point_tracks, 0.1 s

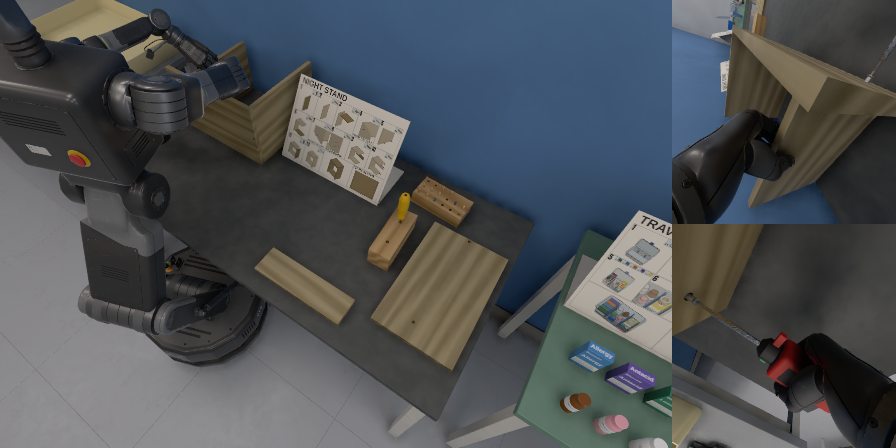R -675 -350 1396, -76 -33 56, 24 67 71, 0, tips 15 32 121, 21 48 119, 5 42 119, -12 50 120, -29 71 109. L -475 -577 1444, 30 14 95, -74 -60 32, 9, tips 15 -34 124, 21 -59 125, 3 -57 125, -13 -55 122, -28 -56 109. Base. Camera 1050, 0 -56 -83
0: (166.6, 133.2, 1.328)
1: (148.0, 124.5, 1.389)
2: (151.2, 129.1, 1.403)
3: (0.015, 0.032, 0.121)
4: (0.021, 0.048, 0.119)
5: (0.005, 0.042, 0.119)
6: (-0.012, 0.050, 0.120)
7: (-0.029, 0.071, 0.109)
10: (187.9, 52.0, 1.331)
11: (206.4, 67.9, 1.449)
12: (211.3, 71.6, 1.440)
13: (0.015, -0.034, 0.124)
14: (0.021, -0.059, 0.125)
15: (0.003, -0.057, 0.125)
16: (-0.013, -0.055, 0.122)
17: (-0.028, -0.056, 0.109)
base: (0.000, 0.000, 0.000)

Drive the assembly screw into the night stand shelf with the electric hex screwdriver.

0: (170.0, 131.9, 1.334)
1: (151.2, 122.6, 1.393)
2: (154.2, 127.2, 1.407)
3: (0.021, 0.072, 0.099)
4: (0.020, 0.037, 0.114)
5: (0.005, 0.041, 0.119)
6: (-0.012, 0.049, 0.119)
7: (-0.027, 0.068, 0.109)
10: (187.0, 52.3, 1.329)
11: (206.2, 68.9, 1.446)
12: (209.6, 71.4, 1.440)
13: (0.022, -0.083, 0.092)
14: (0.019, -0.032, 0.111)
15: (0.005, -0.041, 0.117)
16: (-0.011, -0.046, 0.117)
